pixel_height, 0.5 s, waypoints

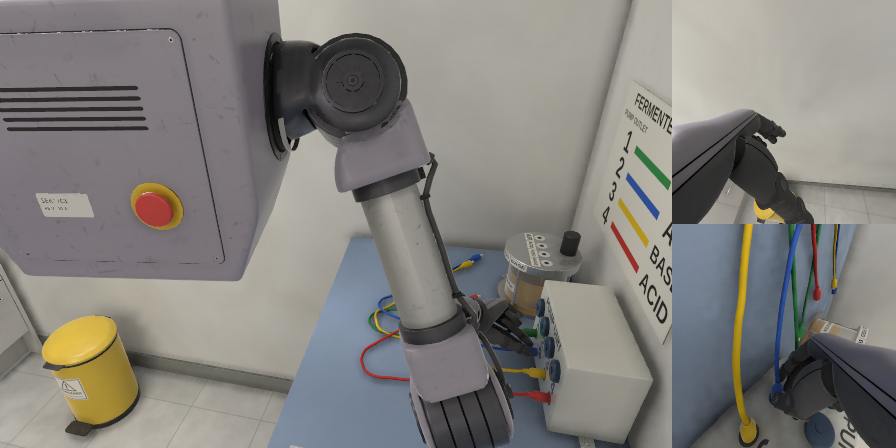R 345 660 629, 82 47 -34, 21 31 93, 10, tips 15 35 124, 22 64 126, 5 58 125, -12 43 56, -28 40 51. L -392 425 1028, 4 100 7, 29 5 -95, 96, tips 15 12 123, 26 -105 124, 5 -106 125, -16 -106 122, -40 -102 103. Base. Camera 713, -2 50 86, 100 4 0

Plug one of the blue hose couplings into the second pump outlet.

R514349045496497484495t500501500i499494499m500498500r500497511l501498509 L185168288 B500500500
